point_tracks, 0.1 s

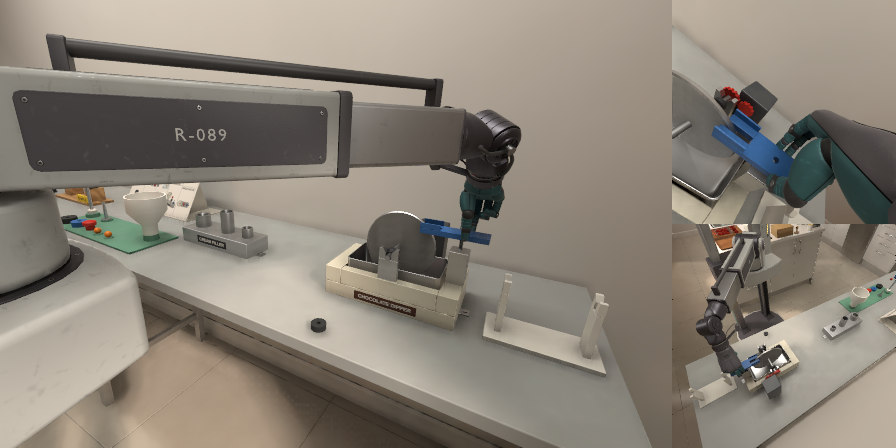R 281 15 688, -5 95 32, 47 -26 84, 33, tips 15 20 122, 24 69 123, 5 68 122, -8 29 72, -16 29 63. Base. Camera 416, 3 -95 -31
0: (476.6, 174.3, 0.649)
1: (464.3, 233.5, 0.665)
2: (467.3, 226.5, 0.710)
3: (0.015, 0.020, 0.122)
4: (0.024, 0.069, 0.123)
5: (0.005, 0.068, 0.122)
6: (-0.008, 0.029, 0.072)
7: (-0.016, 0.029, 0.063)
base: (0.000, 0.000, 0.000)

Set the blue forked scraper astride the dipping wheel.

0: (476.7, 179.2, 0.652)
1: (464.3, 236.8, 0.675)
2: (466.4, 231.8, 0.707)
3: (0.020, 0.063, 0.101)
4: (0.021, 0.046, 0.115)
5: (0.005, 0.047, 0.112)
6: (-0.008, 0.029, 0.071)
7: (-0.015, 0.029, 0.064)
